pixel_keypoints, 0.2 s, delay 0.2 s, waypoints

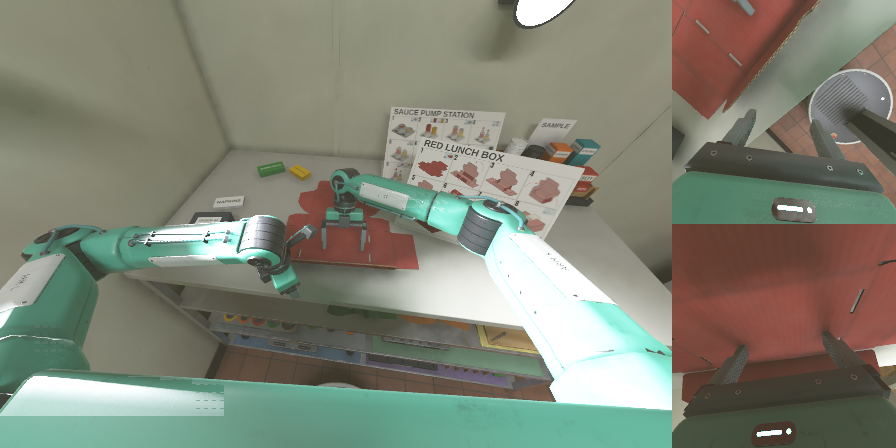R 24 70 724, -2 94 34, 100 4 -3, 110. L -121 142 571, 3 54 84, 49 73 -48, 80. Base. Head 3 47. Camera 599, 0 -68 -74

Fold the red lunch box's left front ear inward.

R508484510485534509527537509 L427551511454599517430561503 B500500500
